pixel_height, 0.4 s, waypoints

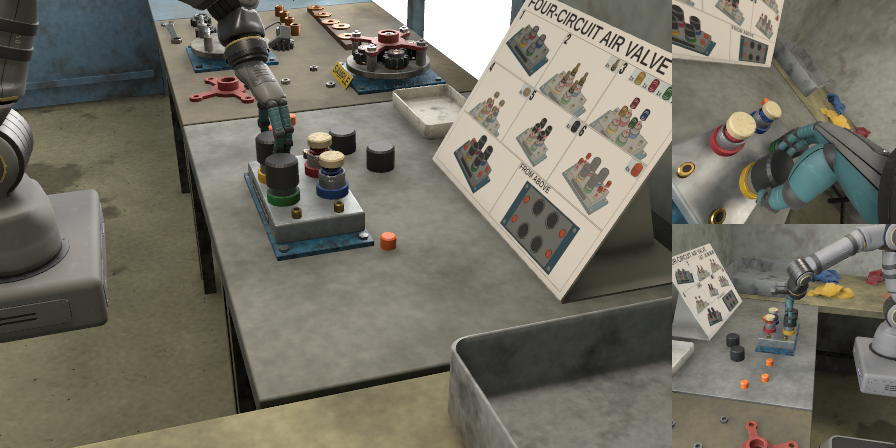R -103 459 1078, 0 100 0, 42 0 -91, 54, tips 13 6 104, 20 72 105, 5 73 105. Base. Camera 562, -1 49 87, 100 2 0

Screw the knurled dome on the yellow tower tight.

R272138103500389499501t500500500i500499500m500500500 B500500500
